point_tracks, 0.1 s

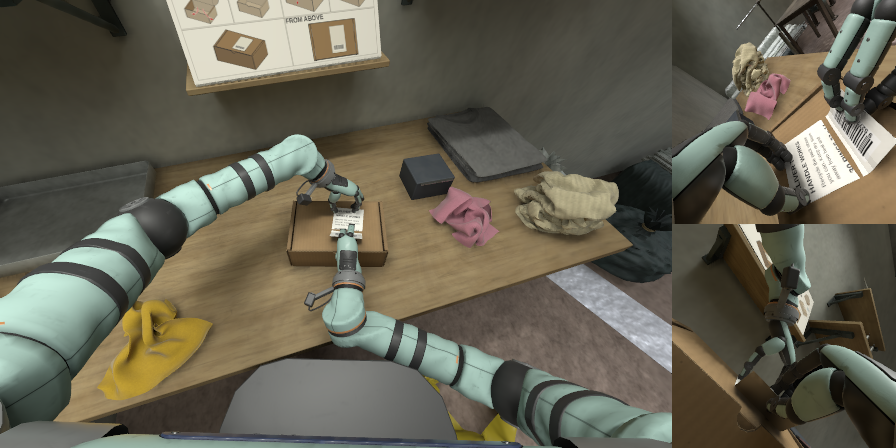R 24 29 630, 7 -30 95, 5 -95 -31, 1, tips 13 33 105, 18 45 105, 3 46 103. L 23 -39 691, 0 58 82, -99 11 -7, 33, tips 13 -17 105, 18 -62 105, 4 -62 105. Base. Head 1 51. Camera 1434, 0 -58 -81
0: (343.0, 257.4, 0.516)
1: (345.2, 239.7, 0.634)
2: (345.7, 231.5, 0.627)
3: (0.013, 0.033, 0.105)
4: (0.018, 0.045, 0.105)
5: (0.003, 0.046, 0.103)
10: (345.1, 173.8, 0.593)
11: (333.7, 209.0, 0.689)
12: (354.0, 206.9, 0.693)
13: (0.013, -0.017, 0.105)
14: (0.018, -0.062, 0.105)
15: (0.004, -0.062, 0.105)
base: (0.000, 0.000, 0.000)
head: (0.023, 0.892)

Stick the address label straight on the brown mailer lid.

0: (343.2, 257.2, 0.513)
1: (345.1, 240.8, 0.631)
2: (345.7, 230.3, 0.624)
3: (0.013, 0.029, 0.104)
4: (0.018, 0.050, 0.105)
5: (0.003, 0.051, 0.103)
10: (344.7, 174.8, 0.596)
11: (332.9, 209.7, 0.691)
12: (354.0, 207.6, 0.695)
13: (0.013, -0.016, 0.105)
15: (0.004, -0.065, 0.106)
